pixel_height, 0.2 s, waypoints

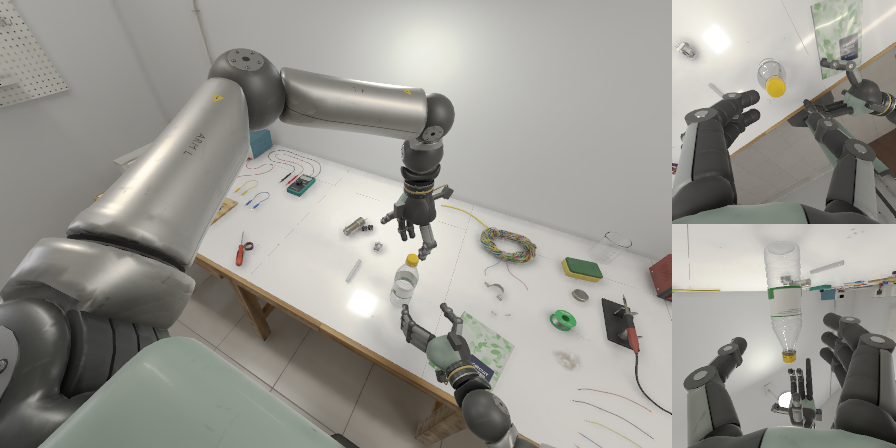R 226 634 315, -18 24 96, -98 0 -18, 88, tips 0 -54 145, 23 52 147, 0 52 147, -23 52 147. L 185 487 417, 10 99 -14, 36 -16 -92, 56, tips 0 38 145, 23 -36 147, 0 -36 147, -23 -103 129. Camera 768, 0 71 71, 100 0 0

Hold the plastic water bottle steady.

R421306127501500500501t500500500i500500500m500500500r500500500 L415245270516509510501t500500500i500500500m500500500r500500500
